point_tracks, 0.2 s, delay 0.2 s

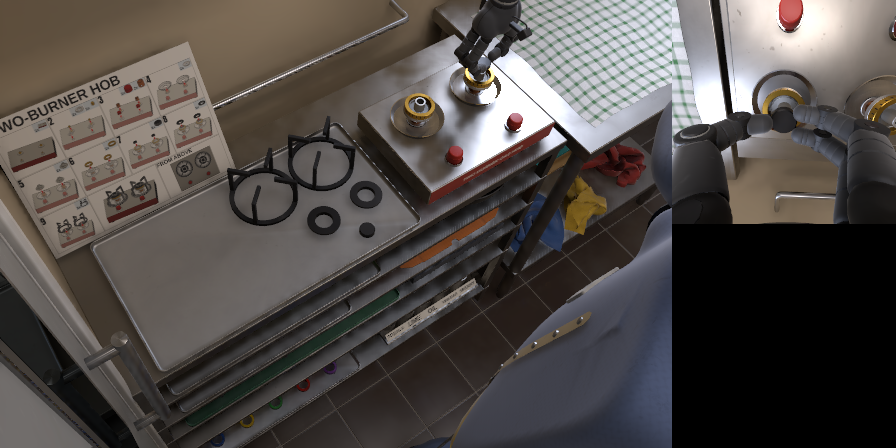R 332 -362 1513, -4 52 85, -82 46 -32, 23, tips 0 -25 159, 15 20 161, -15 20 160. Base. Camera 1229, 4 -53 -85
0: (495.6, 20.7, 1.411)
1: (489.7, 58.6, 1.520)
2: (475.4, 65.9, 1.506)
3: (0.000, -0.025, 0.159)
4: (0.015, 0.020, 0.161)
5: (-0.015, 0.020, 0.160)
base: (0.000, 0.000, 0.000)

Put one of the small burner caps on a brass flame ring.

0: (493.7, 27.0, 1.424)
1: (485.5, 65.3, 1.531)
2: (476.2, 70.1, 1.522)
3: (0.000, -0.020, 0.156)
4: (0.015, 0.015, 0.158)
5: (-0.015, 0.015, 0.158)
